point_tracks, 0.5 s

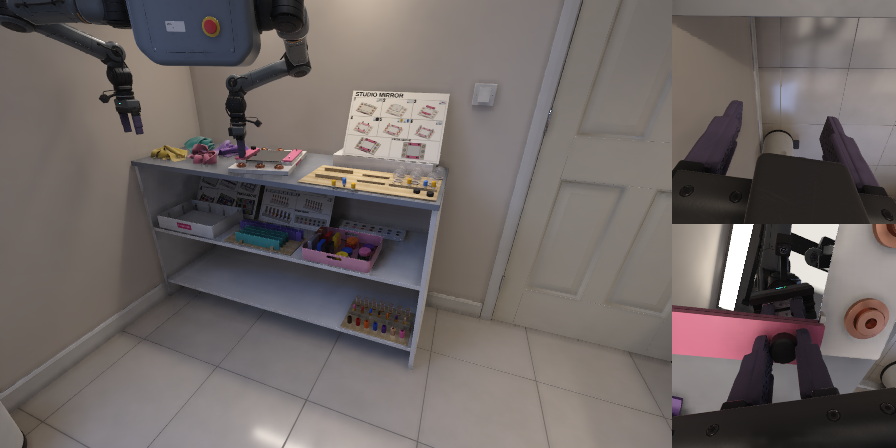R -429 -324 1473, -1 90 44, 16 43 -89, 25. L -853 -395 1358, -1 90 44, 86 24 -46, 76. Base. Camera 1239, 1 -90 -44
0: (237.9, 124.9, 1.421)
1: (241.7, 150.9, 1.493)
2: (240.7, 153.2, 1.453)
10: (124.7, 98.8, 1.305)
11: (139.1, 130.4, 1.336)
12: (126.1, 128.1, 1.380)
base: (0.000, 0.000, 0.000)

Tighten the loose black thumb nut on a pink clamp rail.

0: (238.1, 125.1, 1.421)
1: (243.3, 151.9, 1.479)
2: (239.1, 152.5, 1.468)
10: (124.7, 98.9, 1.305)
11: (139.1, 130.5, 1.336)
12: (126.1, 128.2, 1.380)
